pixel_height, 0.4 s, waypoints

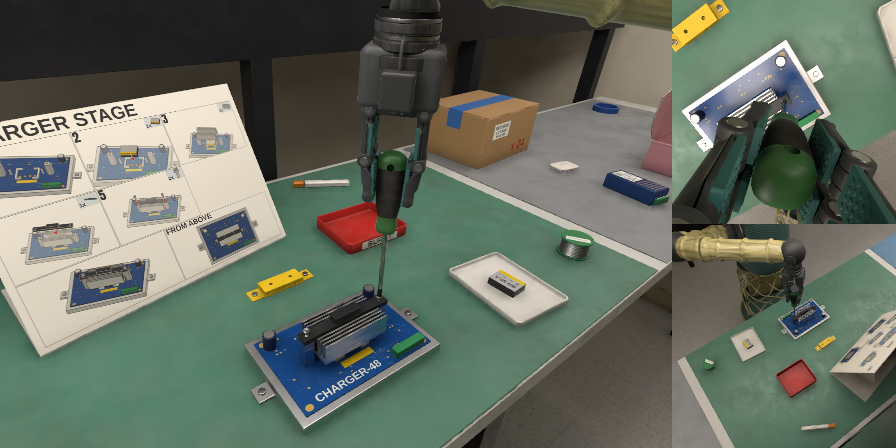R 69 203 446, -1 100 1, 97 1 -23, 31. Base. Camera 440, 1 51 86, 100 -3 0

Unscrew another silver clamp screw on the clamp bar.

R388183234499400499469 B500500500
